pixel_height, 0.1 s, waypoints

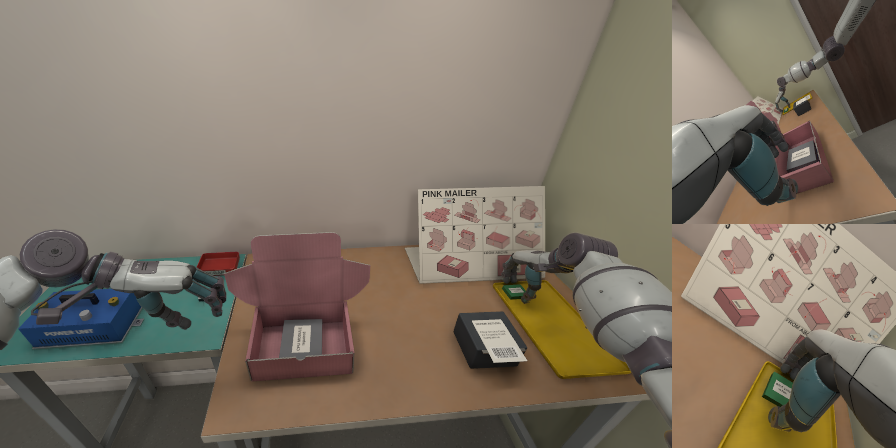R 551 653 674, 0 100 1, -9 -1 100, 62, tips 21 17 153, 30 100 155, 6 99 154. L -279 486 425, 34 94 10, -90 35 -25, 50, tips 21 -23 153, 30 -93 154, 6 -93 155. Base. Head 9 32. Camera 687, 0 53 85, 100 0 0

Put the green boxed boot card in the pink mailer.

R517289030499498500500t500500500i500499500m500500500 L199313200500500500501t500500500i500500500 B500499500 E498500
